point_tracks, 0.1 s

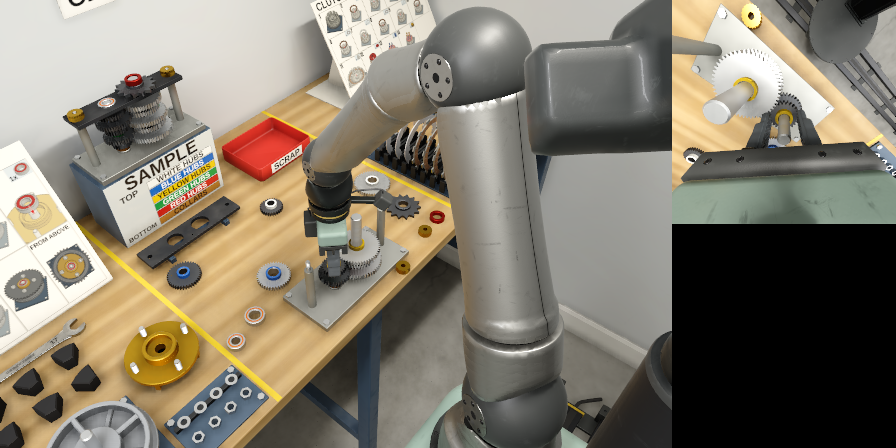R -5 65 989, 4 72 70, 6 70 -72, 37. Base. Camera 816, -3 -72 -70
0: (329.5, 210.3, 0.906)
1: (331.4, 247.6, 1.010)
2: (333.3, 271.1, 0.969)
base: (0.000, 0.000, 0.000)

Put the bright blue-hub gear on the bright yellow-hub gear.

0: (328.5, 208.8, 0.903)
1: (330.5, 246.3, 1.007)
2: (332.3, 269.8, 0.967)
